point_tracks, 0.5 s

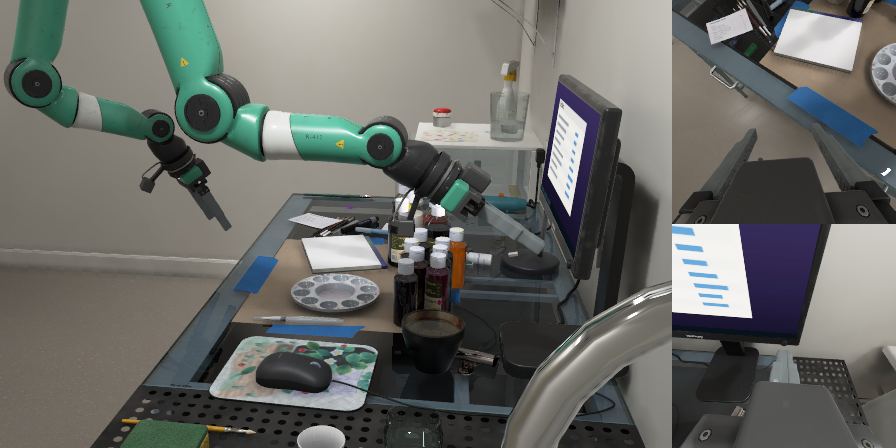R 265 26 930, 83 56 2, -18 31 -93, 0. L -257 -11 1505, 42 75 51, 52 26 -81, 80. Base. Camera 557, -1 -95 -31
0: (458.7, 192.4, 0.927)
1: (532.3, 240.0, 0.939)
2: (533.5, 244.9, 0.921)
10: (187.1, 174.1, 1.443)
11: (225.4, 223.8, 1.464)
12: (207.5, 212.0, 1.545)
base: (0.000, 0.000, 0.000)

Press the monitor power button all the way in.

0: (464.0, 194.1, 0.925)
1: (538.3, 240.8, 0.937)
2: (539.7, 246.0, 0.918)
10: (187.1, 174.1, 1.443)
11: (225.3, 223.9, 1.464)
12: (207.4, 212.0, 1.545)
